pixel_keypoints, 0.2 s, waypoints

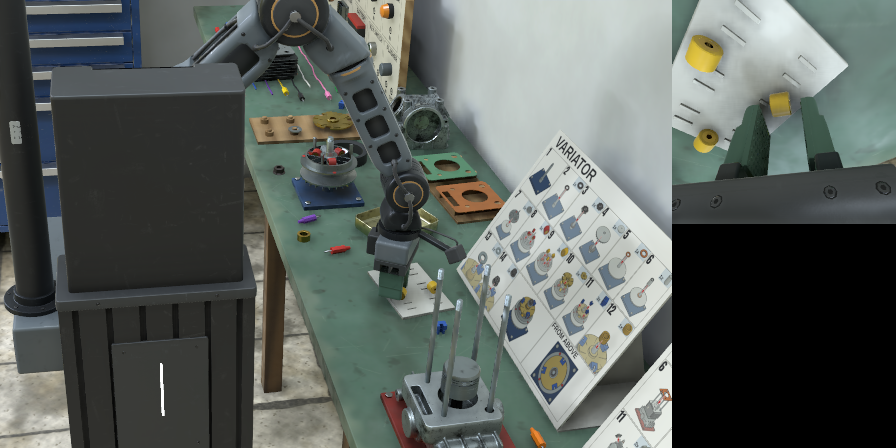R 95 100 1670, -6 86 50, -30 46 -84, 30. Base. Camera 946, 6 -86 -50

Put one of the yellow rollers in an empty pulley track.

R563495500558584493554593508 B500500500
